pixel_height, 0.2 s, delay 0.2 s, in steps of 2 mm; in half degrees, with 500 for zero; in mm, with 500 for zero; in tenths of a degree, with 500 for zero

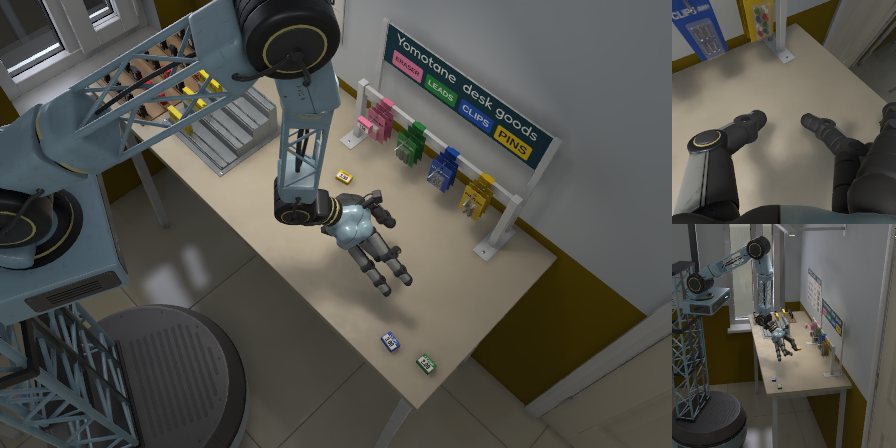R 166 1132 631, 75 66 8, 12 -1 -99, 47, tips 0 -36 176, 30 124 157, 0 34 178, -30 124 158. Base. Camera 2087, 3 86 50, 100 -4 0

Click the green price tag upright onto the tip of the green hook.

R406279465494497541501t500500500i500500500m500500500r500501499 B500500500
